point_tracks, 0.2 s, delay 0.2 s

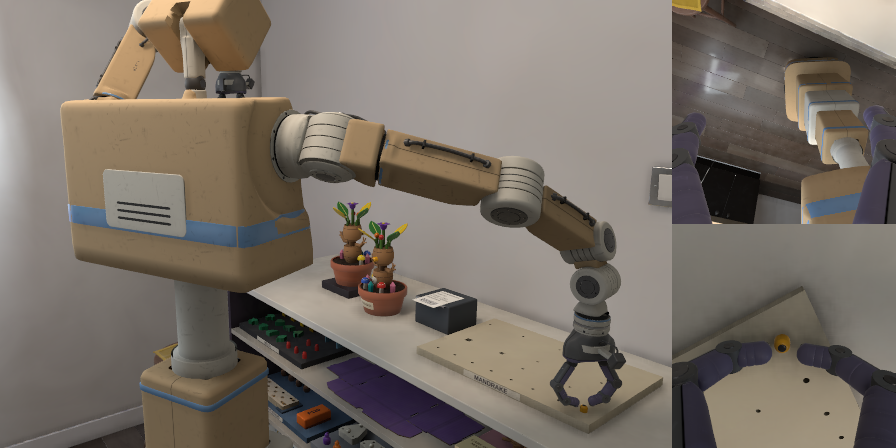R 452 333 1027, 0 98 20, -99 3 -12, 18, tips 0 -17 130, 0 17 130. L -272 -244 1478, 0 98 20, 87 10 -49, 126, tips 0 75 146, 0 -74 147. Base. Camera 565, -1 -98 -20
0: (588.5, 343.8, 1.002)
1: (592.3, 404.6, 1.029)
2: (572.8, 406.0, 1.024)
3: (0.000, -0.017, 0.130)
4: (0.000, 0.017, 0.130)
10: (229.7, 83.2, 1.454)
11: (253.6, 130.7, 1.442)
12: (210.5, 129.7, 1.514)
13: (0.000, 0.075, 0.146)
14: (0.000, -0.074, 0.147)
base: (0.000, 0.000, 0.000)

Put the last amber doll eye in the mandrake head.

0: (588.7, 350.3, 1.005)
1: (592.5, 410.9, 1.031)
2: (573.2, 412.3, 1.027)
10: (229.7, 83.2, 1.454)
11: (253.7, 130.7, 1.443)
12: (210.6, 129.7, 1.514)
